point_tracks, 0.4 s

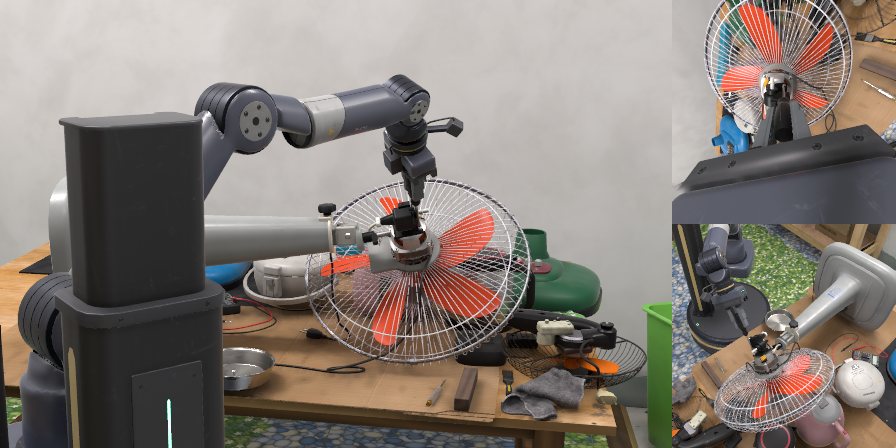R 143 -65 1759, 14 63 77, 43 66 -62, 21. Camera 683, 1 -98 -22
0: (407.6, 142.6, 1.667)
1: (407.5, 180.9, 1.772)
2: (418.2, 194.8, 1.747)

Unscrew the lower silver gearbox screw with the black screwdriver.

0: (408.4, 141.8, 1.668)
1: (413.3, 182.9, 1.766)
2: (414.1, 191.1, 1.753)
